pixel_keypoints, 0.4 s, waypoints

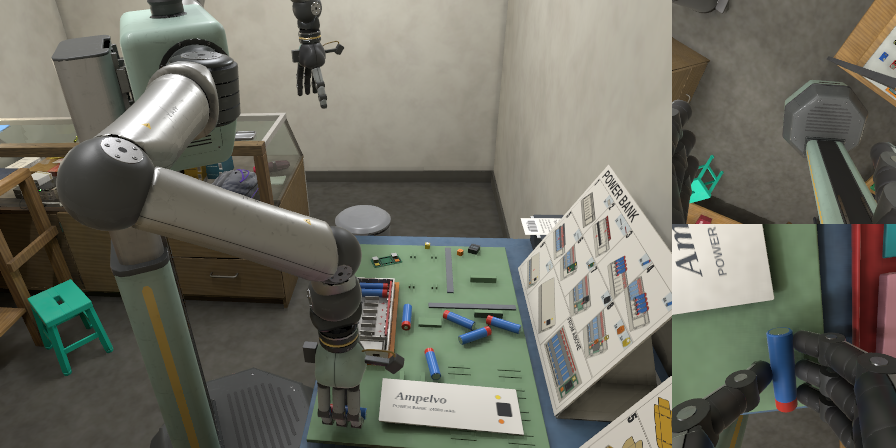R 17 299 861, 8 86 50, -22 50 -84, 15, tips 0 -17 145, 23 15 147, 0 16 147, -23 15 147. L -59 -362 1497, 7 86 50, 34 45 -83, 126, tips 0 76 145, 23 -74 147, 0 -74 147, -23 -74 147. Base. Camera 735, -7 -86 -50

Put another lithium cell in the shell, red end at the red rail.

R509643532518718524510728544t500511496i500494498m500495499r500494498 L474243500486318500471298500 B500500500
